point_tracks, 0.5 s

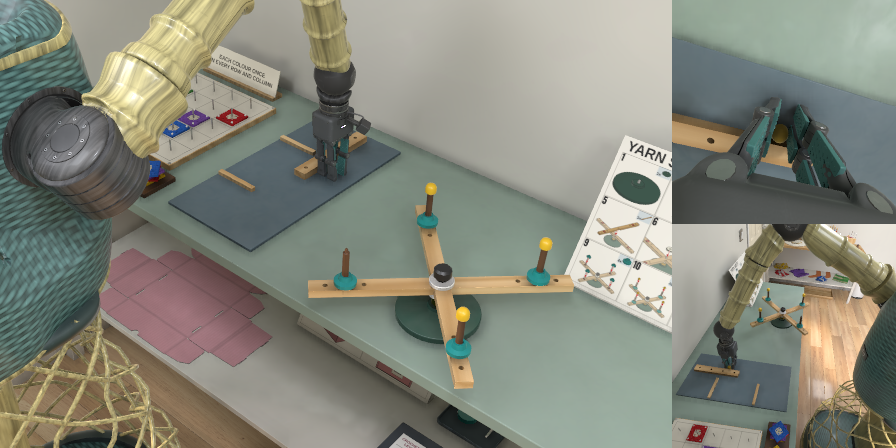R -9 -126 1968, -3 80 60, -66 44 -62, 20. Base. Camera 1109, 2 -80 -60
0: (332.5, 119.8, 1.897)
1: (337.0, 163.0, 1.980)
2: (325.3, 170.1, 1.956)
base: (0.000, 0.000, 0.000)

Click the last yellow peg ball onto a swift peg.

0: (333.0, 111.0, 1.873)
1: (334.6, 156.9, 1.950)
2: (328.7, 160.4, 1.938)
